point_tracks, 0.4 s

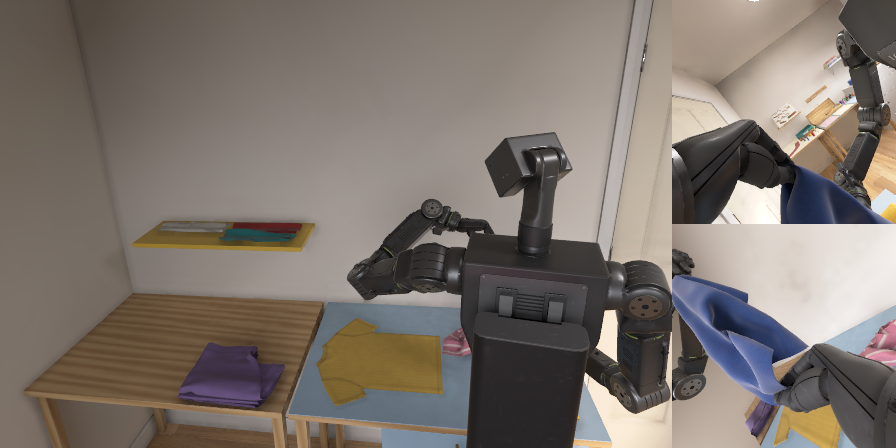R 498 314 1480, -98 3 -20, -20 -34 92, 0, tips 10 35 104, 15 42 105, 3 40 106, -11 38 102, -24 40 92. L 456 70 1446, 54 84 5, -76 47 44, 0, tips 12 -31 106, 16 -42 105, 5 -42 107, -10 -38 103, -23 -40 92. Base. Camera 1906, -5 -93 -36
0: (534.1, 323.6, 1.504)
1: (500.4, 328.2, 1.471)
2: (497.0, 324.6, 1.489)
3: (0.010, 0.035, 0.104)
4: (0.015, 0.042, 0.105)
5: (0.003, 0.040, 0.106)
6: (-0.011, 0.038, 0.102)
7: (-0.024, 0.040, 0.092)
10: (467.2, 212.8, 1.440)
11: (485.6, 248.2, 1.450)
12: (491.7, 245.2, 1.441)
13: (0.012, -0.031, 0.106)
14: (0.016, -0.042, 0.105)
15: (0.005, -0.042, 0.107)
16: (-0.010, -0.038, 0.103)
17: (-0.023, -0.040, 0.092)
base: (0.000, 0.000, 0.000)

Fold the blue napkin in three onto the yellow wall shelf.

0: (538.9, 318.8, 1.492)
1: (503.6, 326.0, 1.468)
2: (500.5, 322.3, 1.486)
3: (0.014, 0.052, 0.097)
4: (0.017, 0.031, 0.100)
5: (0.004, 0.035, 0.102)
10: (460.5, 213.5, 1.445)
11: (479.4, 248.5, 1.455)
12: (485.5, 245.3, 1.446)
13: (0.014, -0.052, 0.098)
14: (0.016, -0.032, 0.101)
15: (0.004, -0.034, 0.103)
16: (-0.010, -0.039, 0.102)
